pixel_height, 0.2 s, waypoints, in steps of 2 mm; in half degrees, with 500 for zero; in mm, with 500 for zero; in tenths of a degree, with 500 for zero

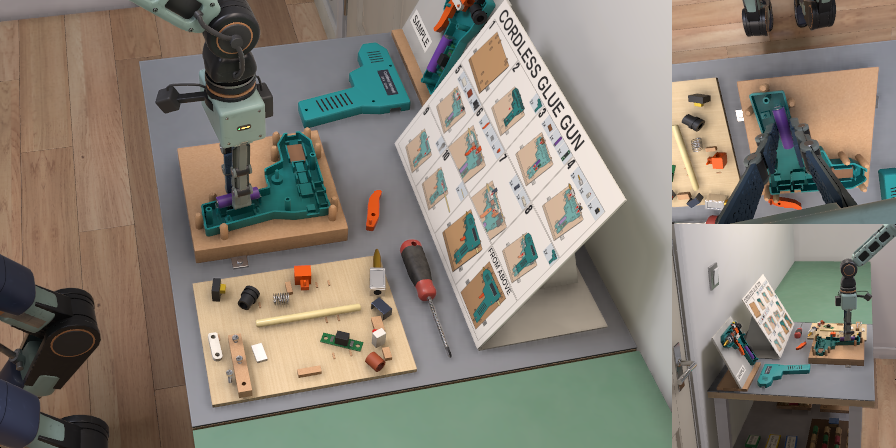R -112 986 976, 0 100 0, -38 0 93, 20. Base. Camera 1880, 2 73 68, 100 -3 0

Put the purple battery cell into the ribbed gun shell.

R236183451500500500511 B500500500
